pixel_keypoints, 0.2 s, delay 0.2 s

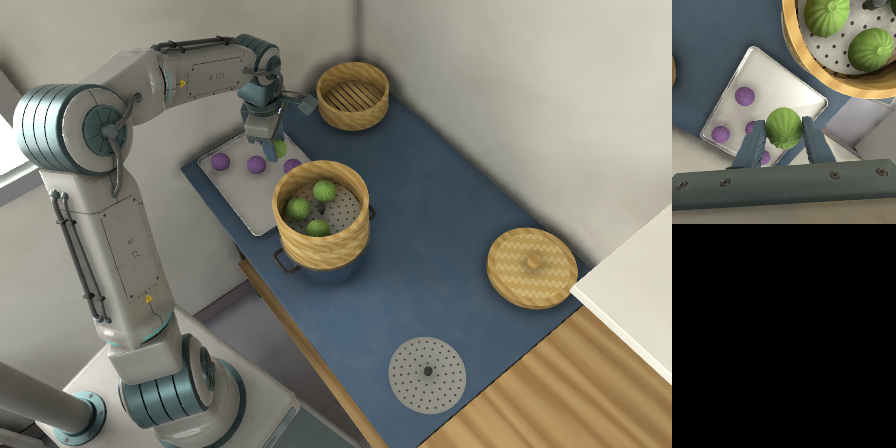R -121 -154 1062, 6 50 86, -22 85 -48, 39. Camera 1042, -5 -51 -86

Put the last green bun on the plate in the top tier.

R459332428470381435464415435
